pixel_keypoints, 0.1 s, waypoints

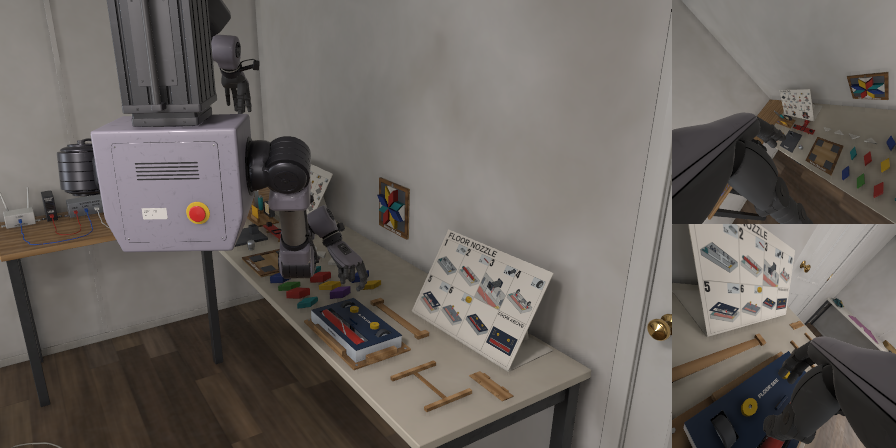R 49 185 1843, 2 94 35, 77 21 -61, 53, tips 15 13 124, 24 81 125, 5 81 125, -11 40 66, -27 37 59. L -291 -352 1837, 2 94 35, -1 35 -94, 96, tips 15 12 123, 26 -105 124, 5 -106 125, -16 -106 122, -40 -102 103. Base. Camera 967, -2 -94 -35

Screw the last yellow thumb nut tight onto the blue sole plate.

R509525484498576480522581488t500497500i500503500m500503500r500500500l500500499 L404272500 B500500500
